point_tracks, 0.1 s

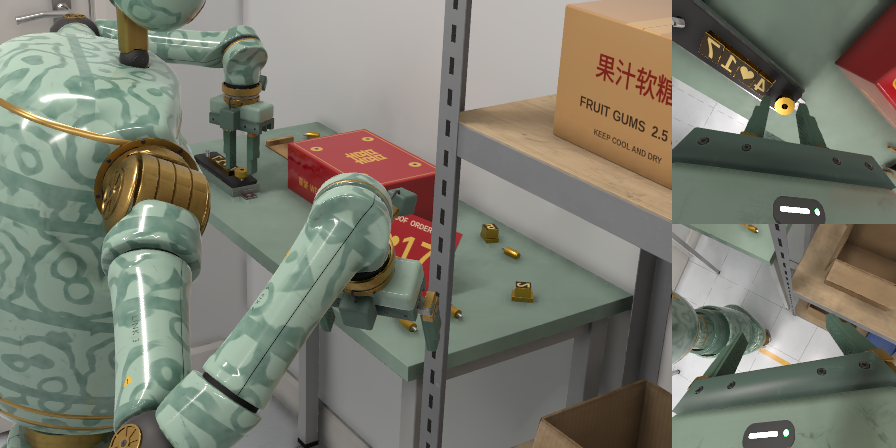R 47 115 1230, 16 57 81, 94 15 -29, 110. L -172 -109 2036, -4 92 39, 84 24 -48, 37. Base. Camera 1581, 2 -91 -40
0: (362.8, 269.3, 1.133)
1: (322.5, 317.2, 1.249)
2: (435.7, 338.1, 1.211)
10: (240.6, 99.7, 1.989)
11: (253.1, 166.6, 2.023)
12: (228.0, 160.0, 2.050)
base: (0.000, 0.000, 0.000)

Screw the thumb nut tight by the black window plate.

10: (240.7, 100.0, 1.989)
11: (256.0, 164.7, 2.033)
12: (225.2, 162.6, 2.038)
